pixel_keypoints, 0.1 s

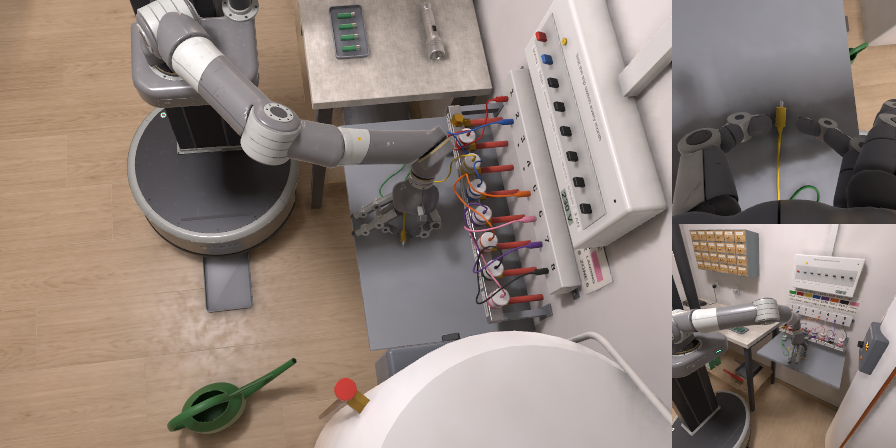R 172 24 1665, -16 71 68, -99 -11 -12, 30, tips 0 -28 158, 30 124 158, 0 25 160, -30 125 157. Base. Camera 1597, 6 -31 -95

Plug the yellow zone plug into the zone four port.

R576466507576518506554515506t500500500i500501500m500500500r500500500 B500500500
